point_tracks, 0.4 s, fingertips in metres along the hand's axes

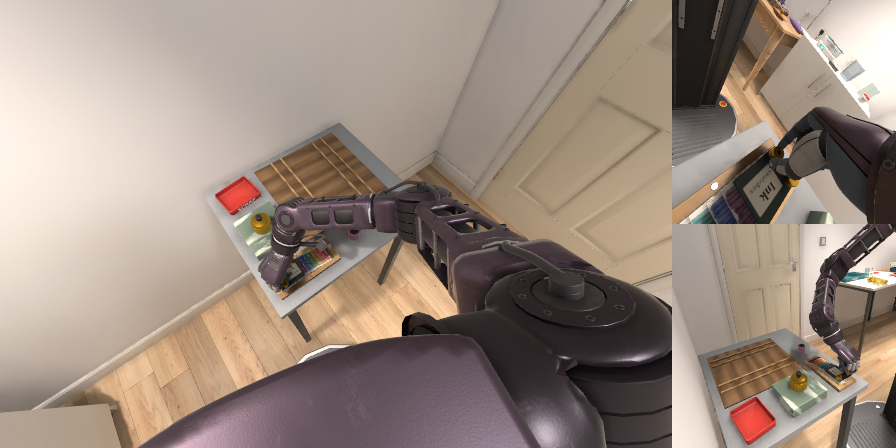R -129 144 701, 0 49 87, -53 73 -42, 6, tips 13 26 104, 13 53 105, 5 37 60, -8 34 54, -18 32 49. Base. Head -22 61. Camera 1507, 0 -49 -87
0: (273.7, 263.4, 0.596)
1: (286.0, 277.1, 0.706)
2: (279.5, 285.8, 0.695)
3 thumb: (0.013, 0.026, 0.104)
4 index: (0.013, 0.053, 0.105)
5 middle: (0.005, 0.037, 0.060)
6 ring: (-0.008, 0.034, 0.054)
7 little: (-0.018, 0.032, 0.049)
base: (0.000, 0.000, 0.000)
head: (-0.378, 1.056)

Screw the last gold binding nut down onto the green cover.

0: (274.2, 263.5, 0.597)
1: (287.5, 279.9, 0.703)
2: (279.6, 282.6, 0.700)
3 thumb: (0.014, 0.034, 0.103)
4 index: (0.014, 0.046, 0.104)
5 middle: (0.005, 0.037, 0.056)
6 ring: (-0.008, 0.034, 0.051)
7 little: (-0.017, 0.032, 0.047)
